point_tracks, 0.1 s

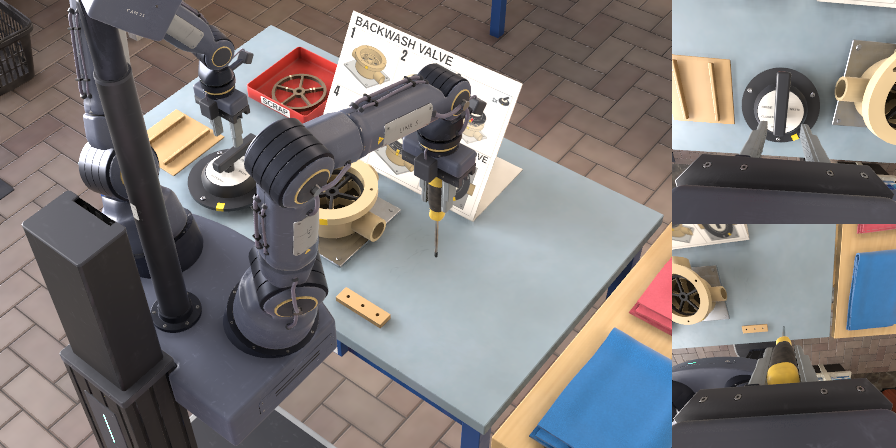R 165 -42 1666, 5 69 73, 76 44 -47, 29. L -223 -184 2102, 6 68 73, 76 45 -48, 46. Base. Camera 1540, -5 -68 -73
0: (438.1, 142.9, 1.579)
1: (424.1, 191.0, 1.678)
2: (448.4, 203.9, 1.655)
10: (218.5, 88.6, 2.014)
11: (238.2, 140.5, 2.086)
12: (215.5, 127.4, 2.118)
base: (0.000, 0.000, 0.000)

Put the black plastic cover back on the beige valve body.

0: (438.1, 142.9, 1.579)
1: (431.3, 194.8, 1.671)
2: (441.2, 200.1, 1.661)
10: (216.2, 87.8, 2.016)
11: (235.7, 139.7, 2.088)
12: (213.0, 126.6, 2.120)
base: (0.000, 0.000, 0.001)
